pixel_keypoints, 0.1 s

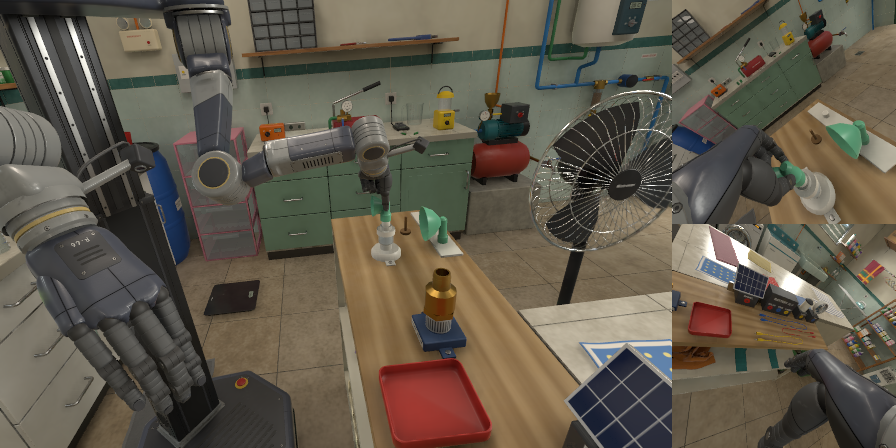R -182 130 348, 7 89 44, 83 20 -53, 96, tips 15 -12 123, 21 106 124, 4 106 125, -13 107 122, -28 104 102. L 125 -52 877, 18 85 50, -5 52 -85, 5, tips 15 -34 124, 15 -65 125, 6 -45 63, -11 -43 56, -22 -42 51. Base. Camera 501, -7 -89 -44

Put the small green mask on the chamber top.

R277539501290660500354729500 L542404502548472505548467498t506459477i509544474m500500500r500500500l501501501 B500500500
